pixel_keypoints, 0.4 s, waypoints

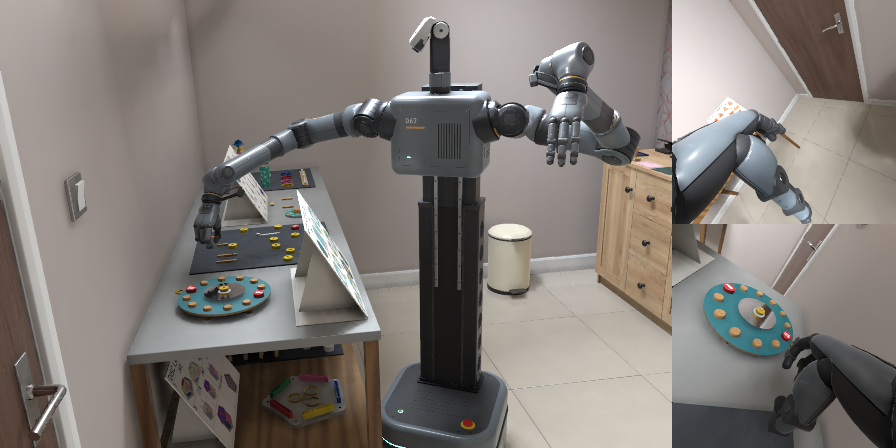R -398 71 1952, 4 95 31, -25 31 -92, 25, tips 17 18 107, 27 75 109, 6 43 75, -13 40 67. L 496 -157 1353, 5 95 30, 39 -30 87, 96, tips 17 13 122, 29 -106 123, 6 -107 125, -18 -107 121. Base. Camera 736, -5 -95 -30

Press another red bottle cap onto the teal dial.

R398454572401502568401507573t500500500i500500500m500500500r500500500 L723313500721386500718402500 B500500500
